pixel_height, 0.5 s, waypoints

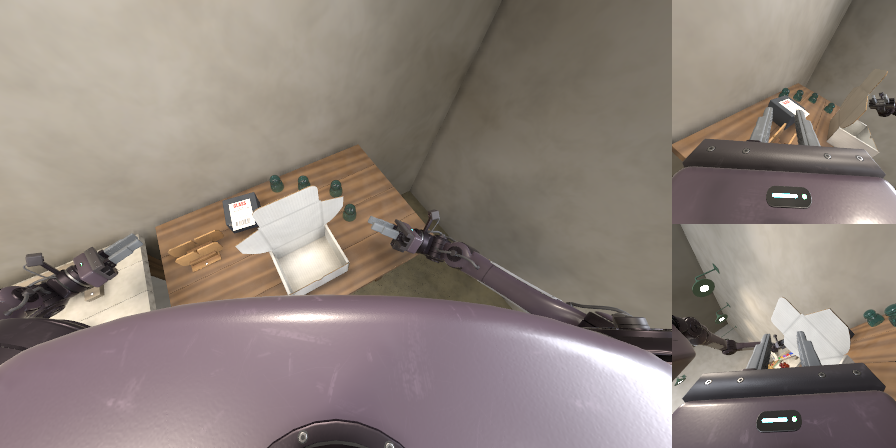R 107 544 290, -92 -33 22, -5 64 77, 36. L -561 573 249, 60 12 79, 78 -30 -55, 32. Base. Head 0 62. Camera 770, 0 88 47, 100 0 0

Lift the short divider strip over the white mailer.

R377221226471511521500 L132240196500537509500 B500500500
